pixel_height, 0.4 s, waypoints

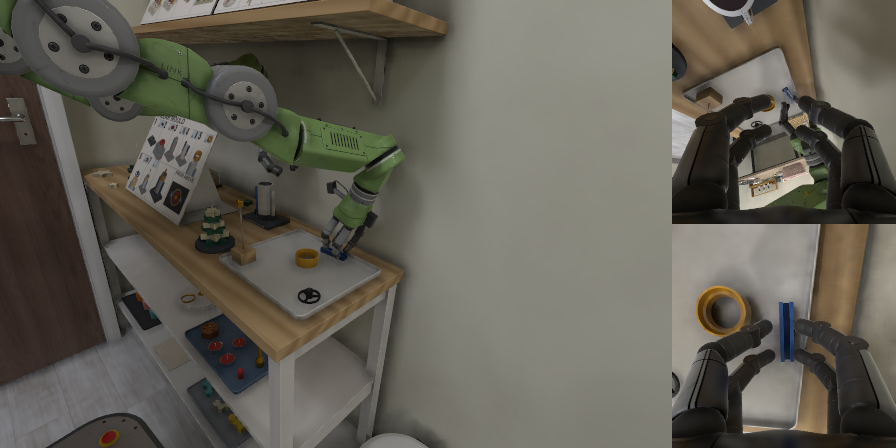R 27 369 713, -29 93 21, 60 0 80, 21, tips 18 -19 147, 18 18 147, -18 18 147, -18 -18 146. L -117 215 844, 41 86 -31, 86 -26 44, 27, tips 18 22 147, 18 -22 147, -18 -21 146, -18 22 147. Base. Camera 403, 3 40 92, 100 -7 0

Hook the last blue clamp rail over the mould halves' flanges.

R333249028500500500501i500500500m500500500r500500500 L285166188500500500499t500501500i500499500m500500500r500500500 B500500500
